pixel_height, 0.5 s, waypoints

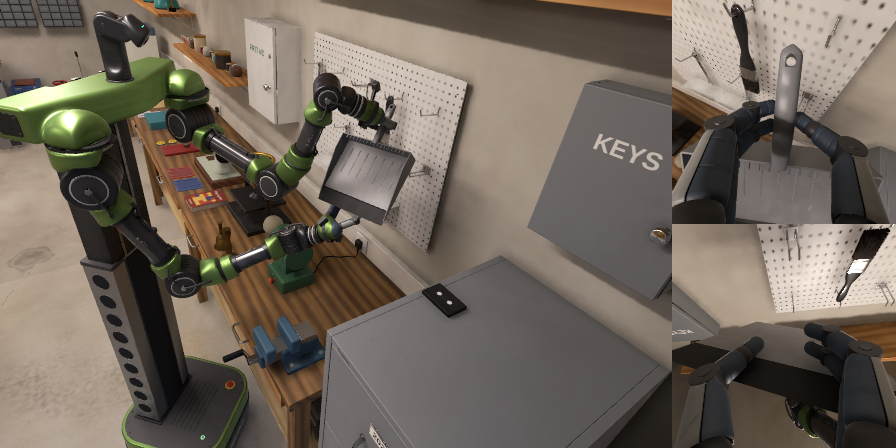R 101 605 1041, 69 -59 43, -53 0 85, 44, tips 0 -31 146, 12 30 147, -12 30 147. L 166 391 1128, 51 52 69, 81 0 -59, 15, tips 0 18 144, 12 -15 147, -12 -15 146. Camera 1151, 4 55 83, 100 -6 0

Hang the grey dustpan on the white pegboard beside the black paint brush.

R361182622499500501501t500500500i500500500m500500500 L399115782501500499485t500474487i500523489m500525488
